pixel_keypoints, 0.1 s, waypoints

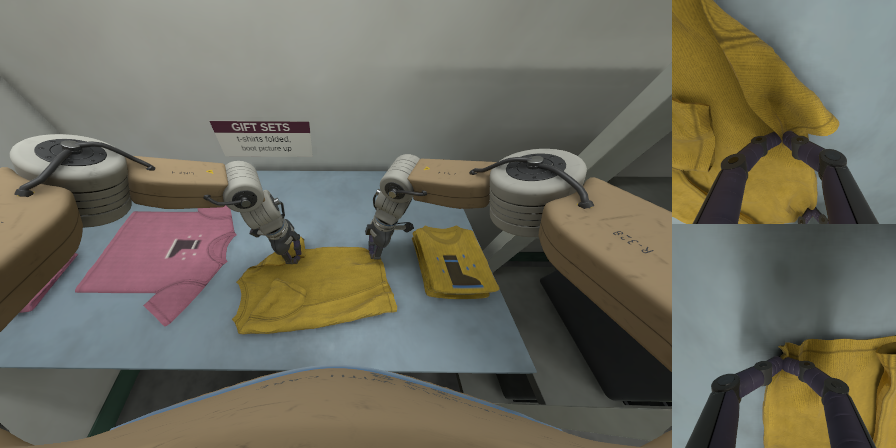R 111 84 697, -9 59 80, 6 81 -58, 0, tips 0 -8 143, 0 4 143. L -116 90 671, 19 51 84, 14 -86 49, 0, tips 0 6 147, 0 -10 148. Base. Head 0 52. Camera 621, 0 -61 -79

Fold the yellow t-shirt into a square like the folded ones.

R545506483534533489535541490t500518489i500474483 L440508474458533481456546474t500472482i500541472 B500500500
